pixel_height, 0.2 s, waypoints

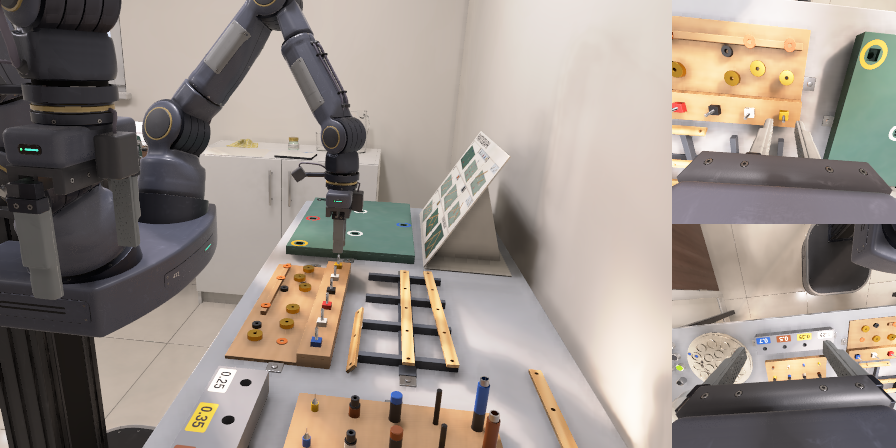R -216 174 413, 0 100 0, 13 0 99, 110. L 20 354 946, 0 100 0, 12 0 99, 31. Base. Camera 430, 1 31 95, 100 -4 0

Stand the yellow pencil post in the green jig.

R092255255500500500500 L337260037500502500500 B500500500
